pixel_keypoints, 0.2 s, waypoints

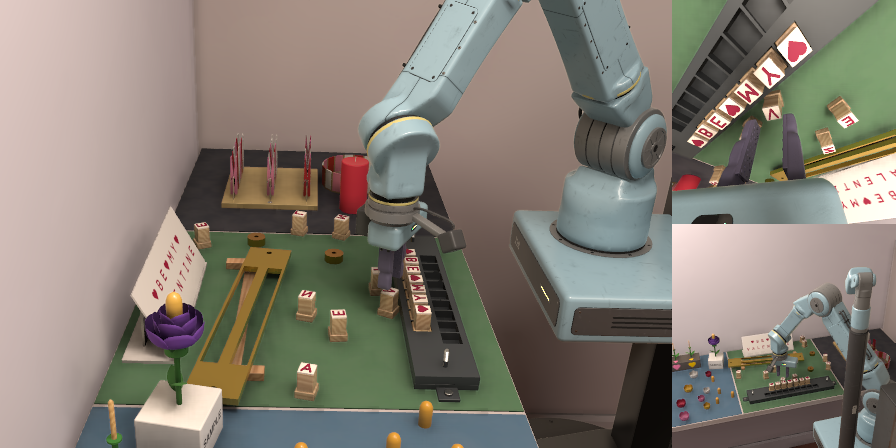R 67 71 1013, -5 91 41, -46 34 -82, 28. Camera 540, 4 -91 -41

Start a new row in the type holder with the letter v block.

R556463504557577504542599503
